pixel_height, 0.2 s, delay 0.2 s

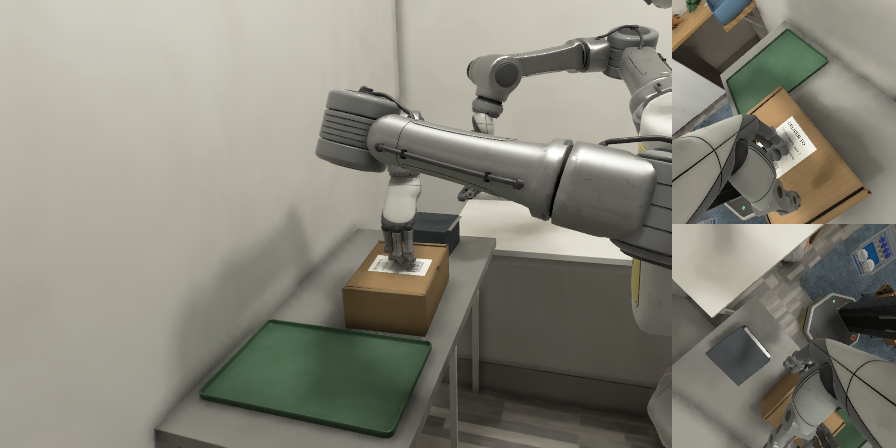R 217 347 1223, -83 56 8, 53 82 -23, 104, tips 9 -10 133, 25 113 135, 7 112 135, -12 113 131. L 98 450 1081, 18 90 40, 32 -44 84, 54, tips 13 -16 135, 24 -86 135, 7 -86 135, -11 -86 131. Base. Camera 565, -3 34 94, 100 9 0

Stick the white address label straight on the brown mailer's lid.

R446172217500500500500t500500500i500499501m500500500r500500500 L385246113501499501502t500501500i502496501m500501500r500500500
